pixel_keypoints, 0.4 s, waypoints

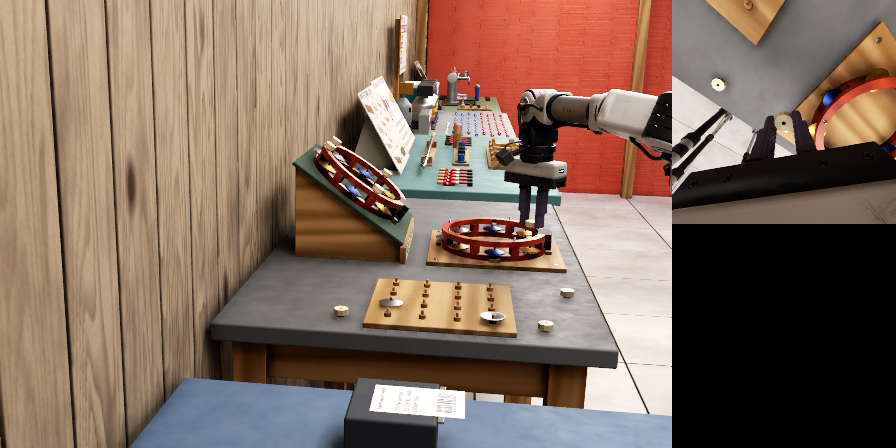R 386 -7 1647, -2 97 24, -70 -18 69, 23. Base. Camera 490, 1 -97 -23

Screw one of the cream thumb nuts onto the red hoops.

R685394544685481550675480537 B500500500
